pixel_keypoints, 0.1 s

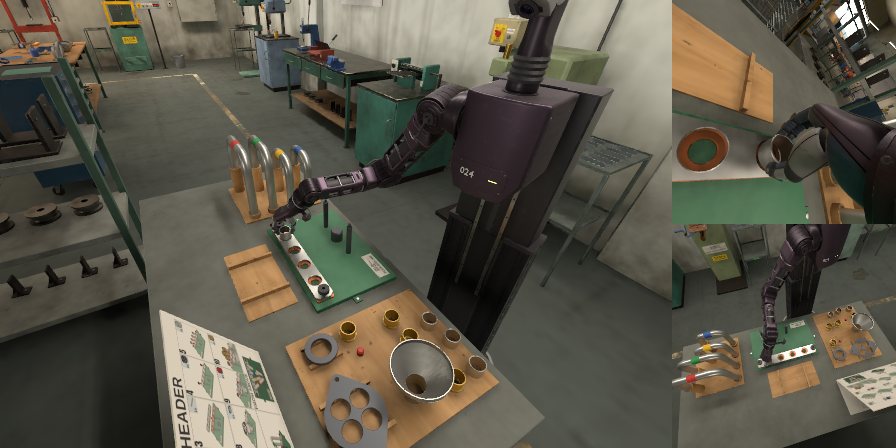R -182 26 1112, -2 71 70, -100 -3 0, 35, tips 12 14 104, 20 61 105, 5 62 106, -9 36 47, -18 35 43. Base. Camera 741, 1 -80 -60

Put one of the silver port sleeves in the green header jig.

R445472503454511501442510501t500513498i500495499m500493498r500500500l500500501 B500500500
